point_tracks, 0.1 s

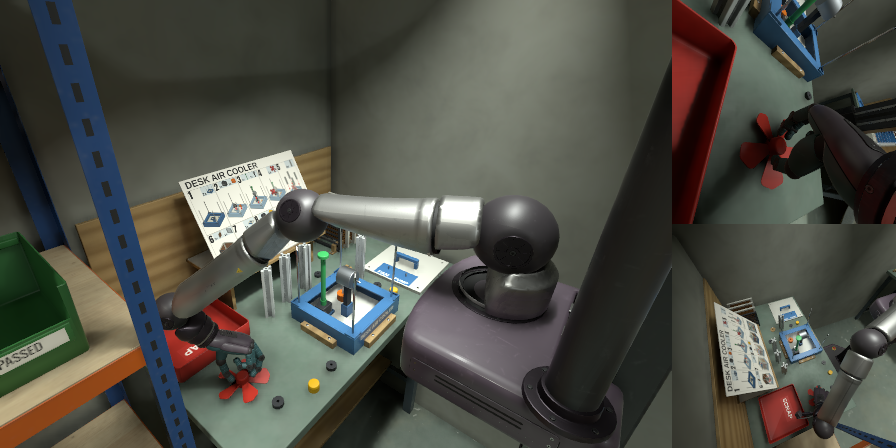R -224 355 849, 11 97 24, 89 -20 40, 33, tips 15 23 124, 24 70 126, 6 71 125, -10 40 66, -21 39 60. Base. Camera 735, 1 -89 -46
0: (231.8, 327.2, 0.821)
1: (229.4, 376.6, 0.838)
2: (251.7, 368.4, 0.860)
3: (0.015, 0.023, 0.124)
4: (0.024, 0.070, 0.126)
5: (0.006, 0.071, 0.125)
6: (-0.010, 0.040, 0.066)
7: (-0.021, 0.039, 0.060)
base: (0.000, 0.000, 0.000)

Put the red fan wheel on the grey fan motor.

0: (231.7, 327.2, 0.821)
1: (231.1, 376.0, 0.840)
2: (250.1, 369.0, 0.858)
3: (0.015, 0.027, 0.124)
4: (0.024, 0.064, 0.126)
5: (0.006, 0.066, 0.125)
6: (-0.010, 0.040, 0.065)
7: (-0.021, 0.039, 0.059)
